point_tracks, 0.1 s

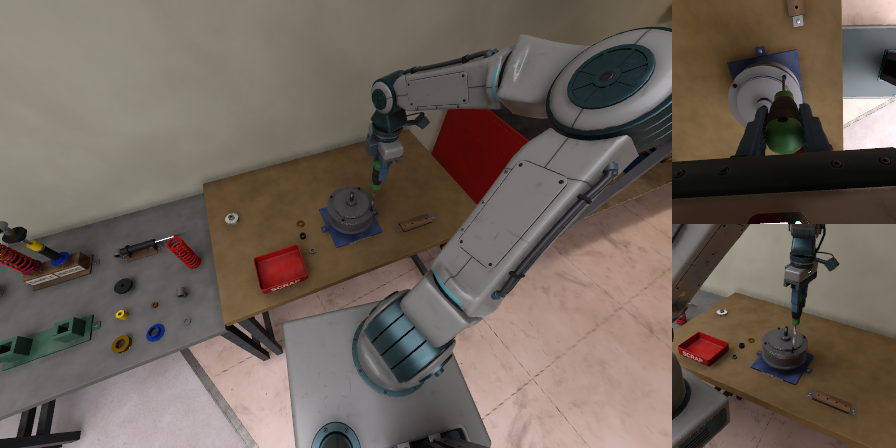R 121 -146 726, 2 56 83, 29 79 -54, 31. Base. Head -12 55. Camera 796, 0 -57 -82
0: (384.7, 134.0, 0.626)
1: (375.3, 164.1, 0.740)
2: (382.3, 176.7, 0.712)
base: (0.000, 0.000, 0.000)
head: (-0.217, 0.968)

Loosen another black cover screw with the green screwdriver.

0: (383.4, 133.5, 0.628)
1: (379.2, 165.4, 0.737)
2: (377.1, 175.7, 0.714)
head: (-0.216, 0.968)
